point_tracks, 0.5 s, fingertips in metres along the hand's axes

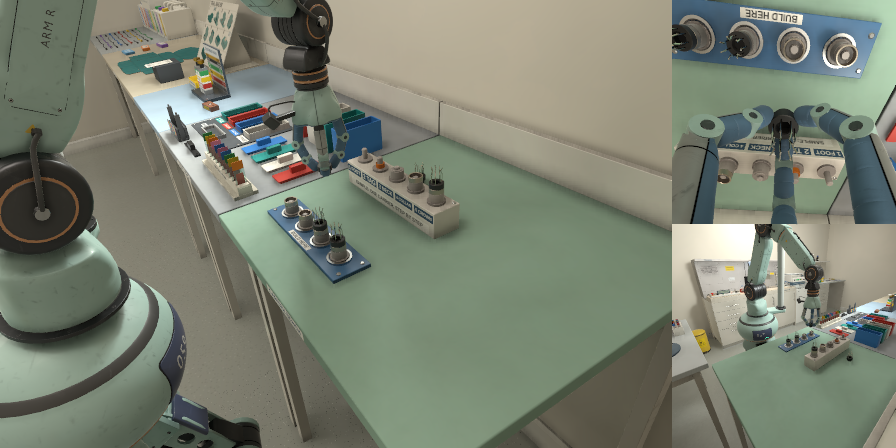R -22 -111 856, 12 83 54, -10 -53 84, 22, tips 0 -19 146, 16 10 146, -17 9 146. Base. Camera 497, -11 -83 -54
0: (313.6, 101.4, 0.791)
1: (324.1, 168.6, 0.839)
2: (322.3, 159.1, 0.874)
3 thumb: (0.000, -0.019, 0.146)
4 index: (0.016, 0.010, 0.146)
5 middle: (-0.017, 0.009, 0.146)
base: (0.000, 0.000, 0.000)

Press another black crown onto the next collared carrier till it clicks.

0: (290.4, 137.1, 0.807)
1: (300.4, 199.4, 0.860)
2: (301.2, 192.4, 0.883)
3 thumb: (0.000, -0.012, 0.143)
4 index: (0.007, 0.003, 0.142)
5 middle: (-0.007, 0.004, 0.142)
